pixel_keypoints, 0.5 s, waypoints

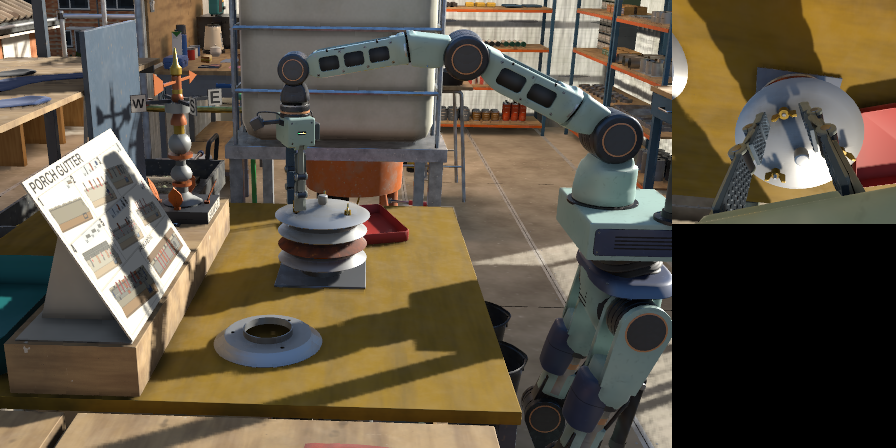R -87 -58 1717, 0 95 31, -34 -29 89, 44. Base. Camera 1548, 1 -95 -31

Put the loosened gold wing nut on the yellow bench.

R459379500462463506456455494
